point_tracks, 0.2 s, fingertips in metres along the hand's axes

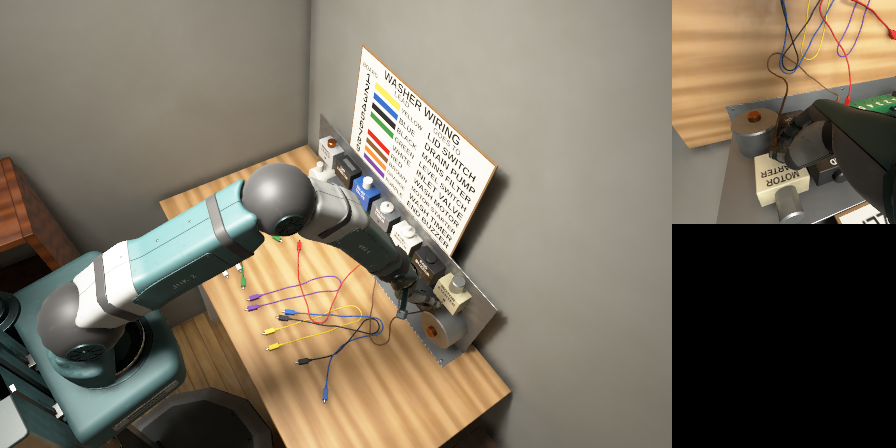R 230 186 1061, 85 39 36, -43 11 90, 0, tips 18 38 124, 19 58 125, 7 45 63. Base. Camera 1134, 7 -59 -80
0: (391.6, 284.3, 1.018)
1: (435.0, 301.9, 1.052)
2: (429.7, 301.5, 1.070)
3 thumb: (0.018, 0.038, 0.124)
4 index: (0.019, 0.058, 0.125)
5 middle: (0.007, 0.045, 0.063)
base: (0.000, 0.000, 0.000)

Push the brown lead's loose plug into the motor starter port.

0: (393.2, 283.8, 1.018)
1: (436.6, 301.0, 1.053)
2: (431.2, 300.7, 1.071)
3 thumb: (0.024, 0.062, 0.114)
4 index: (0.020, 0.035, 0.114)
